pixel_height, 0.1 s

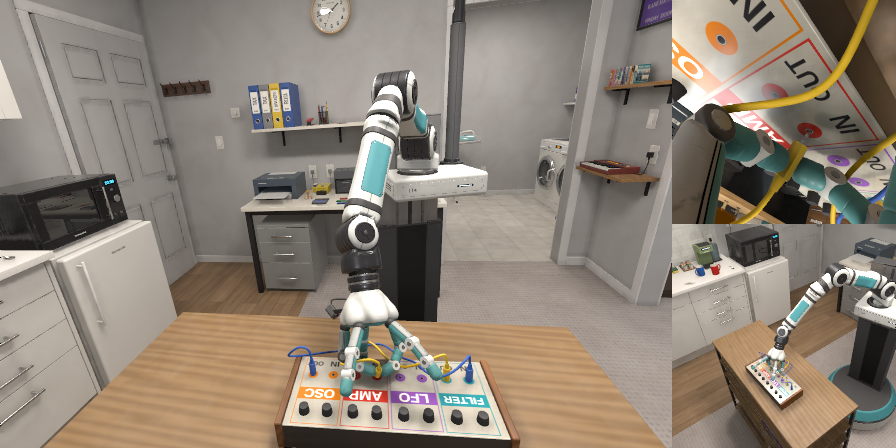R 43 437 434, 7 84 -54, 98 -15 -10, 76, tips 0 -8 129, 111 -36 130, 6 13 133, -68 94 130, -111 -36 130. Base. Camera 505, -2 33 95, 100 7 0

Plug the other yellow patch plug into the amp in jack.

R376375068500500500485t500510492i500500500m495484488r499501499l500500500
